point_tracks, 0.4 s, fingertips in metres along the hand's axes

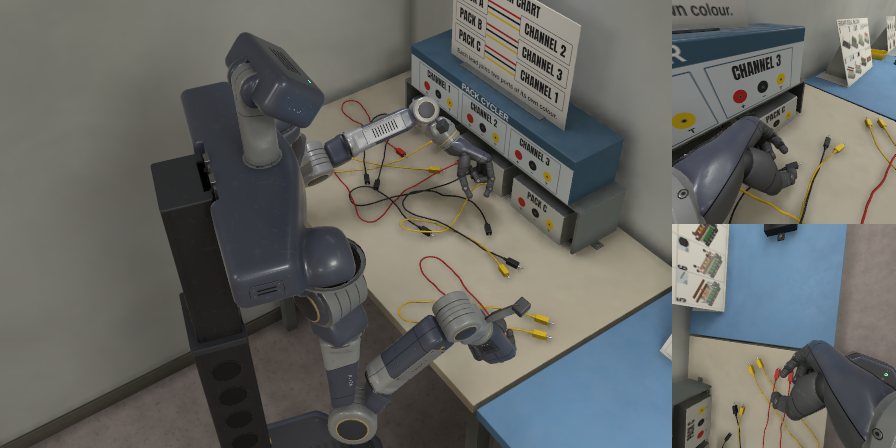R 329 196 1563, 32 -29 90, 39 91 15, 13, tips 16 27 124, 15 67 125, 7 43 74, -10 40 66, -22 39 59. L 344 -76 1946, 9 99 13, -100 9 0, 14, tips 15 -27 124, 15 -67 126, 6 -43 74, -10 -40 66, -21 -39 60. Base. Camera 2266, -6 -72 -69
0: (495.7, 350.5, 1.455)
1: (501.4, 316.2, 1.561)
2: (507.6, 331.5, 1.566)
3 thumb: (0.016, 0.027, 0.124)
4 index: (0.015, 0.067, 0.125)
5 middle: (0.007, 0.043, 0.074)
6 ring: (-0.010, 0.040, 0.066)
7 little: (-0.022, 0.039, 0.059)
10: (473.4, 141.9, 1.931)
11: (470.0, 192.1, 1.946)
12: (483.8, 190.8, 1.946)
13 thumb: (0.015, -0.027, 0.124)
14 index: (0.015, -0.067, 0.126)
15 middle: (0.006, -0.043, 0.074)
16 ring: (-0.010, -0.040, 0.066)
17 little: (-0.021, -0.039, 0.060)
base: (0.000, 0.000, 0.000)

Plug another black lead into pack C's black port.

0: (495.8, 350.8, 1.455)
1: (501.5, 316.5, 1.561)
2: (507.6, 331.6, 1.566)
3 thumb: (0.016, 0.028, 0.124)
4 index: (0.015, 0.068, 0.125)
5 middle: (0.007, 0.044, 0.074)
10: (476.6, 149.4, 1.960)
11: (473.2, 198.9, 1.976)
12: (486.9, 197.6, 1.976)
13 thumb: (0.014, -0.027, 0.124)
14 index: (0.015, -0.068, 0.126)
15 middle: (0.006, -0.044, 0.074)
16 ring: (-0.010, -0.041, 0.066)
17 little: (-0.021, -0.040, 0.059)
